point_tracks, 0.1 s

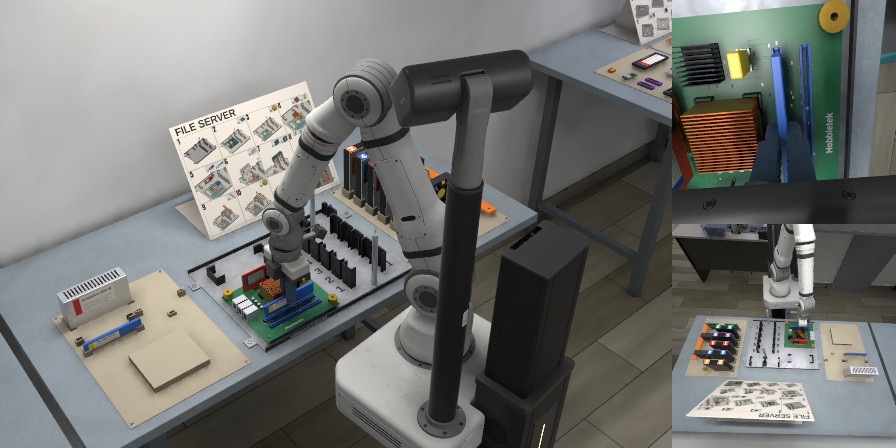R -105 162 1736, 2 81 59, 62 46 -64, 5. Base. Camera 1208, -1 -80 -59
0: (285.1, 253.2, 1.665)
1: (284.8, 292.3, 1.744)
2: (291.3, 298.1, 1.728)
base: (0.000, 0.000, 0.000)

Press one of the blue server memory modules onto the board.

0: (284.9, 253.1, 1.665)
1: (284.9, 292.5, 1.743)
2: (290.9, 297.8, 1.728)
